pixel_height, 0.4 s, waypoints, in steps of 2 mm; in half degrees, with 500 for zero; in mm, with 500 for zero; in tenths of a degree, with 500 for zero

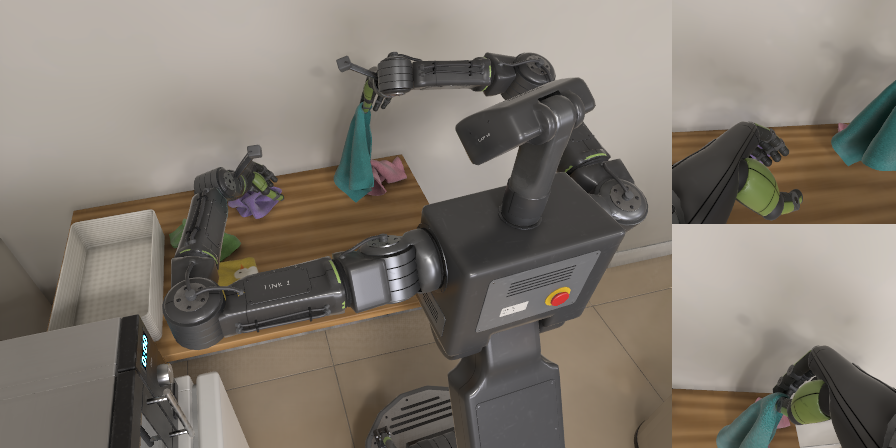R 49 622 1028, -28 92 26, 18 -22 96, 1, tips 11 38 125, 21 53 126, 4 54 127, -13 47 122, -28 49 110. L -171 756 885, 60 76 25, 37 2 -93, 47, tips 15 -16 124, 21 -78 125, 4 -77 125, -13 -78 122, -28 -80 109. Base. Camera 1863, -2 71 71, 100 3 0

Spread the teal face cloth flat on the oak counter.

R366102621494518505499t507525491i499488495m500489495r500500500l500500500 L279187552503491494500t500500500i500500500m500499500r500500500l500500500 B500500500
